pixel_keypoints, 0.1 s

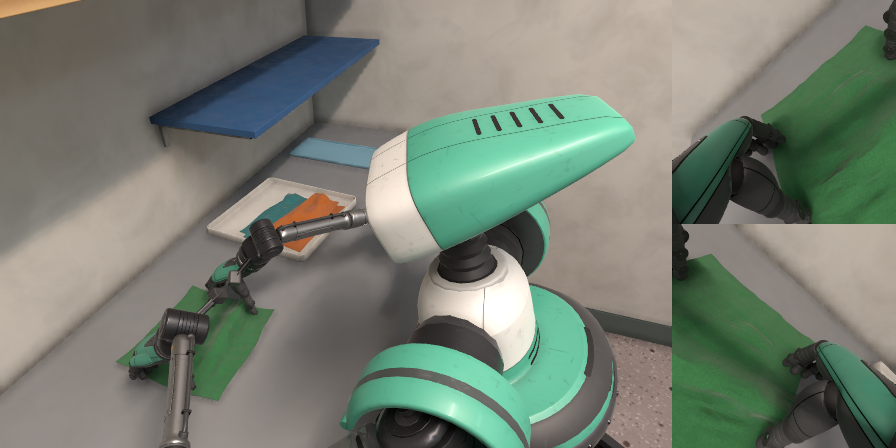R -233 183 1077, 5 83 56, -94 -16 32, 86, tips 15 -4 125, 21 99 126, 4 95 125, -13 98 122, -28 98 105. L -320 291 923, 4 82 57, 89 24 -40, 85, tips 15 1 126, 21 -99 126, 4 -99 126, -13 -96 123, -28 -98 106. Base. Camera 760, -5 -83 -56

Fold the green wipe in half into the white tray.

R388558502420628500376612503t500490497i500502499m500512499r500504500l500503499 L321660501359739499315707504t500515495i500498500m500498499r500495499l500498499 B500500500
